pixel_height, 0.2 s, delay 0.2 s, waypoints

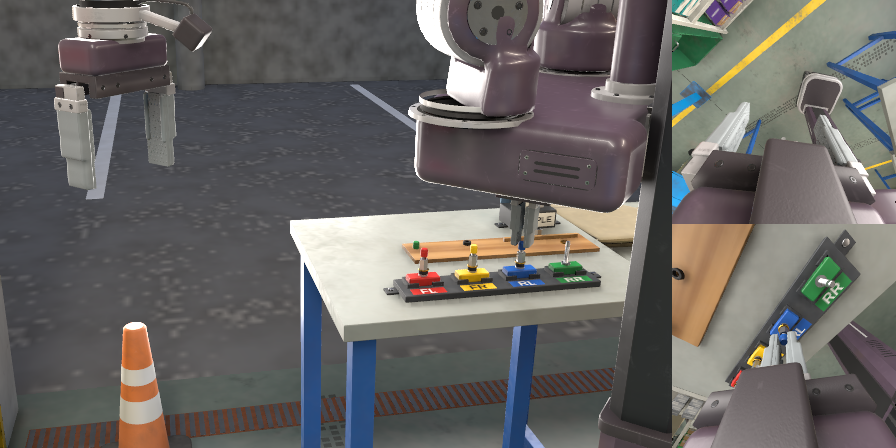R 333 478 1314, 0 100 1, 86 0 -51, 12. L -208 206 767, 0 100 0, 53 0 85, 94. Base. Camera 562, 0 33 94, 100 -1 0

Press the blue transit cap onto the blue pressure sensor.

R522235088500500500489 L122162356 B500500500
